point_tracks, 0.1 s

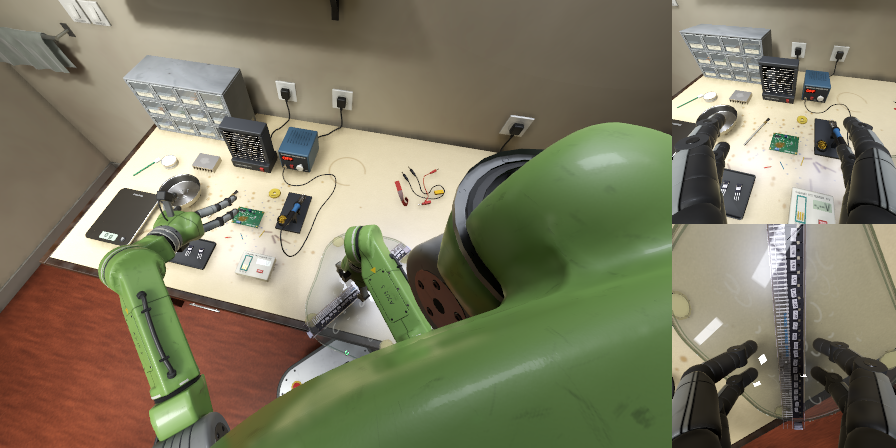R 58 169 790, -1 50 87, 63 68 -39, 61, tips 18 -37 147, 18 40 147, -18 40 147, -18 -40 147. L -330 -49 672, 5 -50 86, 100 5 -3, 126, tips 18 74 147, 18 -74 147, -18 -74 147, -18 73 147. Head -32 60. Camera 836, 0 -50 -87
0: (358.3, 265.5, 0.686)
1: (346.0, 270.1, 0.805)
2: (364.1, 291.1, 0.774)
3: (0.018, -0.037, 0.147)
4: (0.018, 0.040, 0.147)
5: (-0.018, 0.040, 0.147)
6: (-0.018, -0.040, 0.147)
10: (175.8, 228.6, 0.568)
11: (231.7, 205.0, 0.669)
12: (174.2, 202.1, 0.674)
13: (0.018, 0.074, 0.147)
14: (0.018, -0.074, 0.147)
15: (-0.018, -0.074, 0.147)
16: (-0.018, 0.073, 0.147)
head: (-0.552, 1.052)

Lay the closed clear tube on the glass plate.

0: (351.7, 246.6, 0.672)
1: (338.2, 252.0, 0.795)
2: (360.5, 277.4, 0.756)
3: (0.018, -0.050, 0.147)
4: (0.018, 0.050, 0.147)
5: (-0.018, 0.050, 0.147)
6: (-0.018, -0.050, 0.147)
10: (175.8, 228.6, 0.568)
11: (231.6, 205.0, 0.669)
12: (174.2, 202.2, 0.674)
